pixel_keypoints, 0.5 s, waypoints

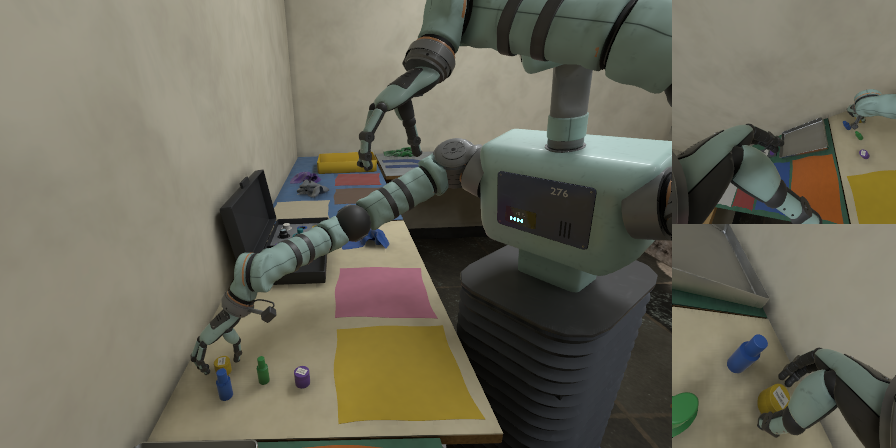R -234 282 714, 4 93 38, -89 20 -40, 46, tips 13 10 105, 18 68 105, 4 69 105. L 78 -97 492, 5 93 38, 82 -25 51, 81, tips 13 10 103, 18 -89 104, 3 -90 105. Base. Camera 548, -4 -93 -38

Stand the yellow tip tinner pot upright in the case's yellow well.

R375632500399697497371712504t500506500i500493500m500493500 L556256500 B500500500
